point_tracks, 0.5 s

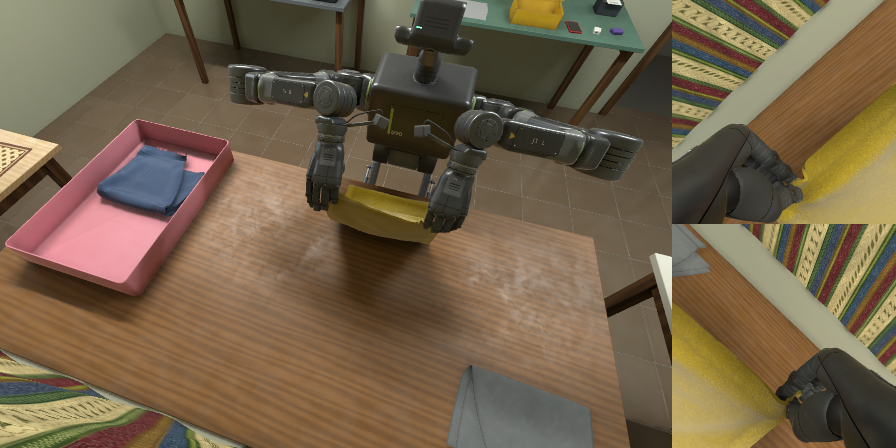R -8 -62 773, -2 57 82, -16 81 -56, 0, tips 8 60 114, 21 51 125, 3 67 129, -12 81 122, -27 83 109. L 215 -2 737, -3 57 82, 40 -75 53, 0, tips 19 -38 125, 21 -53 126, 3 -50 127, -13 -47 121, -28 -49 109. Base. Camera 870, 2 -57 -82
0: (332.4, 160.7, 0.674)
1: (332.2, 194.0, 0.778)
2: (330.8, 200.4, 0.767)
3: (0.008, 0.060, 0.114)
4: (0.021, 0.051, 0.125)
5: (0.003, 0.067, 0.129)
6: (-0.012, 0.081, 0.122)
7: (-0.027, 0.083, 0.109)
10: (445.6, 187.8, 0.638)
11: (430.5, 219.0, 0.742)
12: (428.3, 225.6, 0.731)
13: (0.019, -0.038, 0.125)
14: (0.021, -0.053, 0.126)
15: (0.003, -0.050, 0.127)
16: (-0.013, -0.047, 0.121)
17: (-0.028, -0.049, 0.109)
base: (0.000, 0.000, 0.000)

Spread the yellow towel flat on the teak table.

0: (332.3, 158.4, 0.676)
1: (332.0, 192.0, 0.780)
2: (330.6, 198.4, 0.769)
3: (0.022, 0.081, 0.097)
4: (0.019, 0.028, 0.113)
5: (0.004, 0.054, 0.125)
10: (446.0, 185.4, 0.640)
11: (431.0, 217.2, 0.744)
12: (428.9, 223.7, 0.733)
13: (0.022, -0.084, 0.097)
14: (0.018, -0.023, 0.111)
15: (0.006, -0.034, 0.118)
16: (-0.013, -0.046, 0.121)
base: (-0.003, 0.000, 0.000)
